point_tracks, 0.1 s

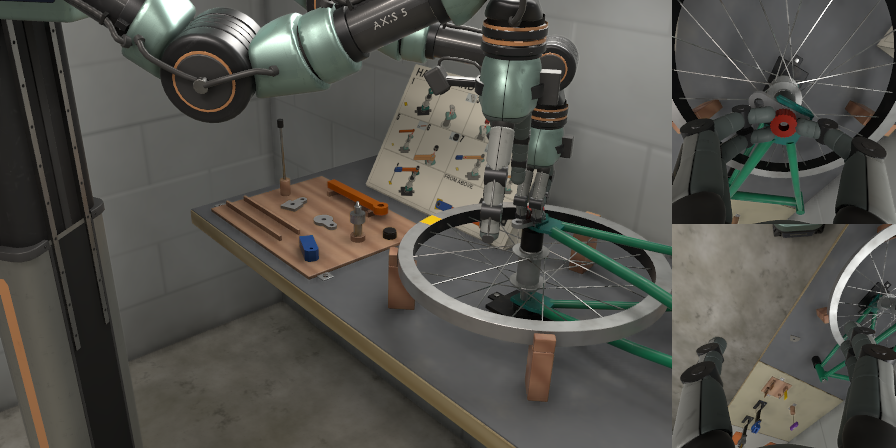R 169 -29 740, 2 90 44, 32 -42 85, 126, tips 0 -75 146, 12 74 147, -12 74 147. L 309 -14 1111, 2 90 44, 47 -39 79, 19, tips 0 20 129, 12 -17 131, -12 -16 131. Base. Camera 1461, -2 -90 -44
0: (509.1, 80.4, 0.688)
1: (489.1, 224.9, 0.678)
2: (507.0, 169.6, 0.802)
3: (0.000, -0.075, 0.146)
4: (0.012, 0.074, 0.147)
5: (-0.012, 0.074, 0.147)
10: (542.3, 140.1, 1.059)
11: (537.2, 209.0, 1.126)
12: (530.8, 218.5, 1.096)
13: (0.000, 0.020, 0.129)
14: (0.012, -0.017, 0.131)
15: (-0.012, -0.016, 0.131)
base: (0.000, 0.000, 0.000)

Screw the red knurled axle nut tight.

0: (508.7, 80.1, 0.688)
1: (488.8, 224.4, 0.678)
2: (506.7, 169.4, 0.802)
10: (542.7, 140.2, 1.058)
11: (539.6, 211.8, 1.116)
12: (528.7, 215.6, 1.105)
13: (0.000, 0.015, 0.127)
14: (0.012, -0.012, 0.128)
15: (-0.012, -0.011, 0.128)
